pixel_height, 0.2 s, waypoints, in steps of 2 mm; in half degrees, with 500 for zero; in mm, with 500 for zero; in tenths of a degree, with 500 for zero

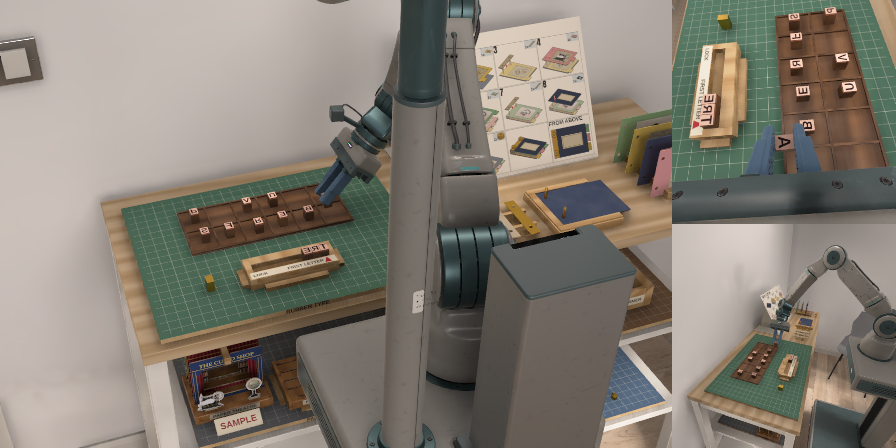R -27 1024 1465, -61 76 -22, -34 0 94, 19. Base. Camera 1932, 0 60 80, 100 1 0

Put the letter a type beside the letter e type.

R304218457500501500481 B500500500
